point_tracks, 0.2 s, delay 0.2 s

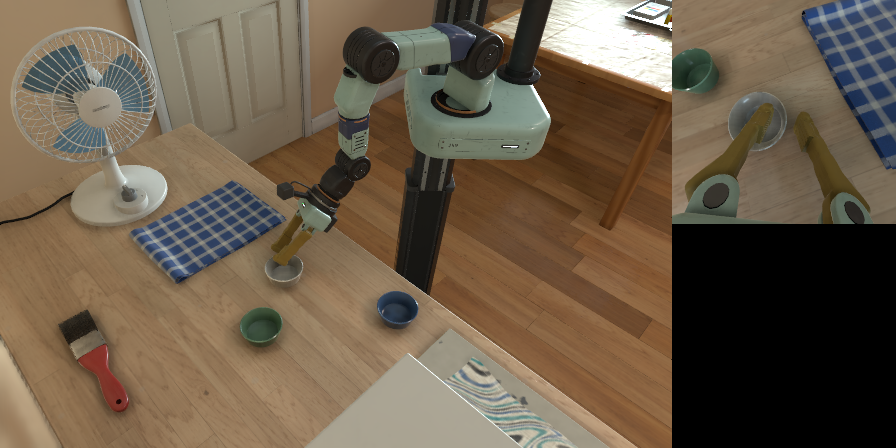R -107 54 980, -62 75 23, -21 -45 87, 28. Camera 747, 1 -73 -68
0: (317.7, 204.2, 0.951)
1: (282.1, 256.8, 0.959)
2: (279.2, 244.8, 1.000)

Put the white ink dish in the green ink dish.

0: (318.2, 205.1, 0.953)
1: (281.7, 254.1, 0.972)
2: (280.5, 249.0, 0.989)
